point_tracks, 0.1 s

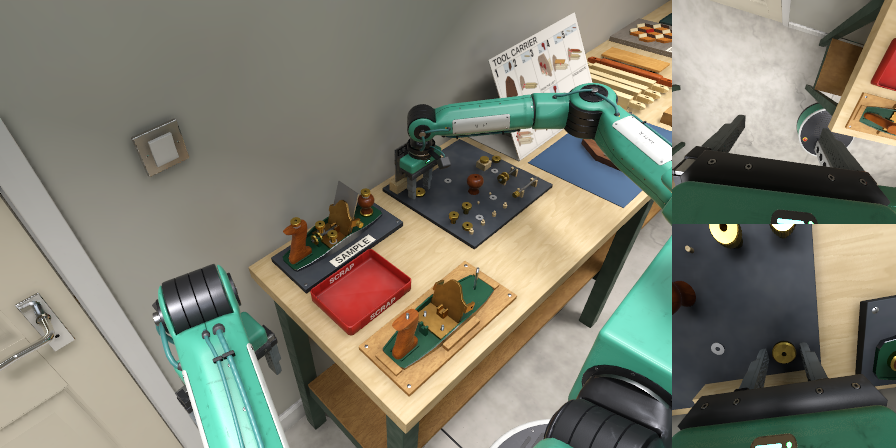R 226 -94 1334, 9 72 69, -76 49 -43, 46. L -134 238 691, 9 72 69, 72 -52 46, 110. Base. Camera 894, -9 -72 -69
0: (419.8, 152.1, 1.252)
1: (426.6, 182.8, 1.349)
2: (409.9, 194.1, 1.320)
10: (218.4, 345.2, 0.608)
11: (275.5, 362.1, 0.721)
12: (200.9, 425.5, 0.661)
base: (0.000, 0.000, 0.000)

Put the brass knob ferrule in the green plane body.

0: (419.6, 152.0, 1.252)
1: (421.5, 186.1, 1.340)
2: (414.9, 190.6, 1.329)
10: (218.6, 345.1, 0.608)
11: (275.5, 362.1, 0.721)
12: (200.9, 425.4, 0.661)
